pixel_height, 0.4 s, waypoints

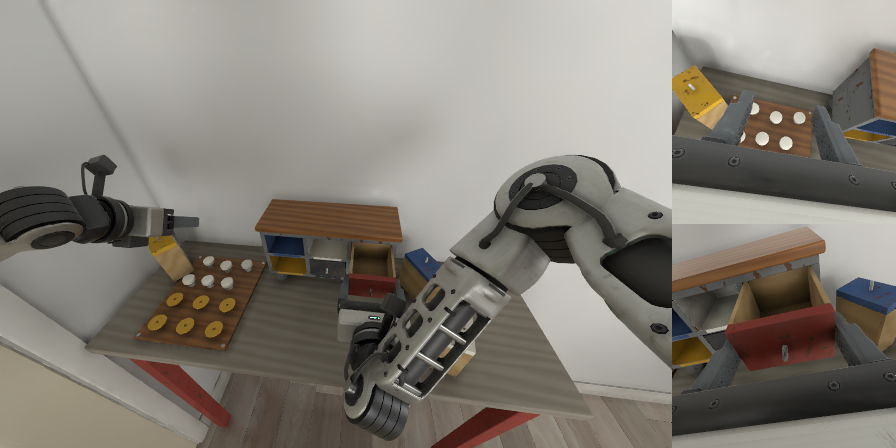R 71 381 289, 11 20 97, 99 0 -12, 90. L -334 291 382, 9 62 78, 99 0 -12, 62. Base. Camera 531, 0 62 79, 100 0 0

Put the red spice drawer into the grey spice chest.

R370267150500500500490 L176220239 B500500500
